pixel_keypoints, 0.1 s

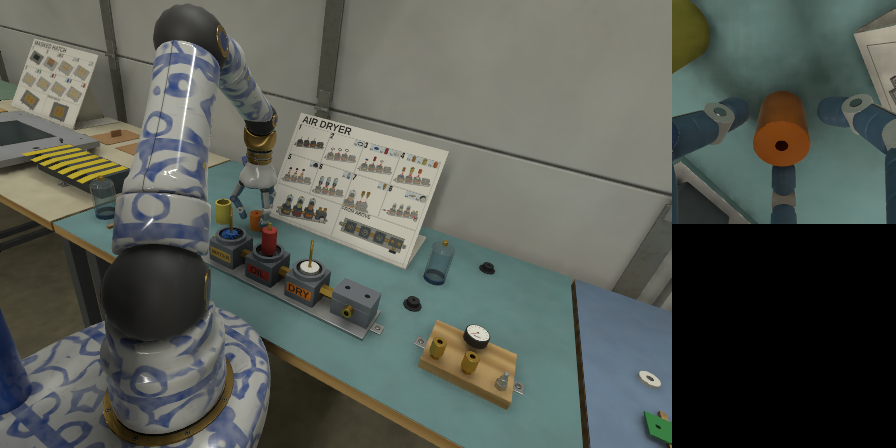R -204 -22 961, -13 87 48, 99 11 9, 52, tips 0 -34 146, 29 17 147, -30 17 147. Base. Camera 510, 13 -87 -48

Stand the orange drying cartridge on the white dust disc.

R423421500408483500433488500t500505500i495497500m505497500 B500500500
